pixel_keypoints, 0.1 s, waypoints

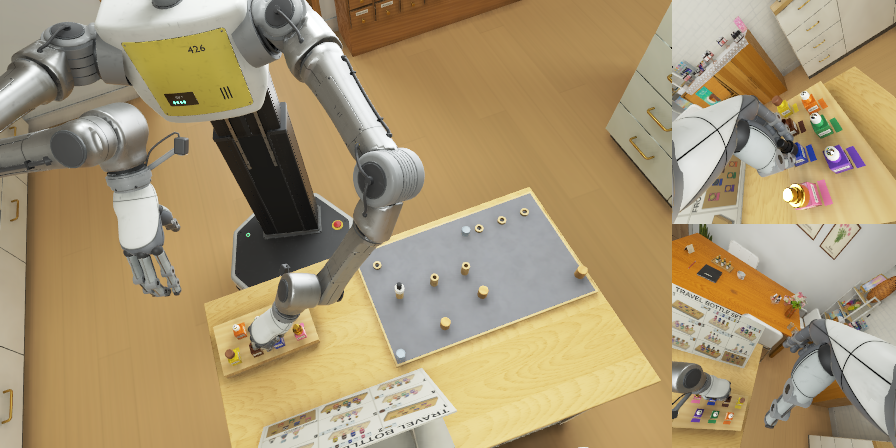R -279 56 833, 13 50 86, 5 86 -51, 104, tips 9 -10 133, 25 112 135, 7 113 135, -11 113 131. L -157 286 1218, 14 50 86, 88 -46 13, 16, tips 16 -33 134, 26 -67 136, 7 -65 135, -11 -45 61. Base. Camera 1253, -13 -50 -86

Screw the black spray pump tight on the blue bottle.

R306495500 L427645501443668498435666505t501482495i498511496m500506498r500498499 B500500500
